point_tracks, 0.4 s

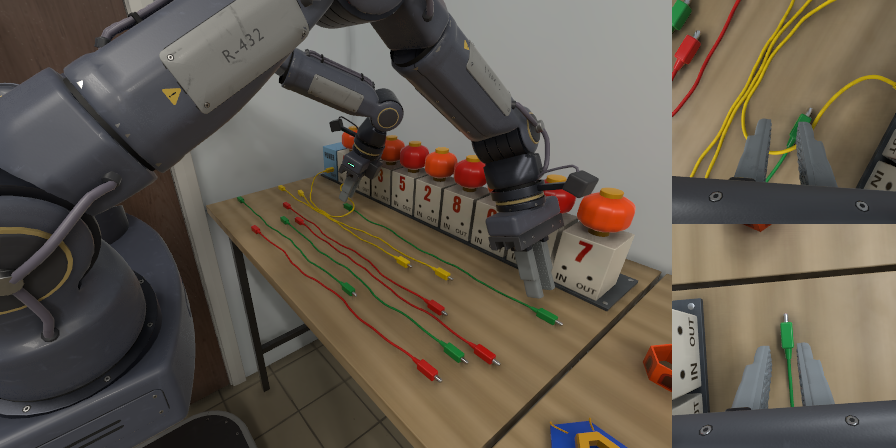R 299 90 514, 28 95 11, -82 30 -48, 21. L 27 -73 854, -32 72 62, 51 -42 75, 21. Base. Camera 379, -5 -89 -46
0: (520.1, 206.0, 0.501)
1: (545.9, 278.9, 0.524)
2: (530.9, 289.5, 0.504)
10: (364.4, 151.5, 0.781)
11: (350.1, 190.1, 0.870)
12: (342.1, 196.0, 0.839)
base: (0.000, 0.000, 0.000)

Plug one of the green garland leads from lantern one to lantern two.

0: (520.2, 205.9, 0.500)
1: (545.9, 279.0, 0.523)
2: (530.9, 289.6, 0.504)
10: (363.1, 149.3, 0.794)
11: (344.6, 189.6, 0.872)
12: (341.5, 196.1, 0.837)
base: (0.000, 0.000, -0.001)
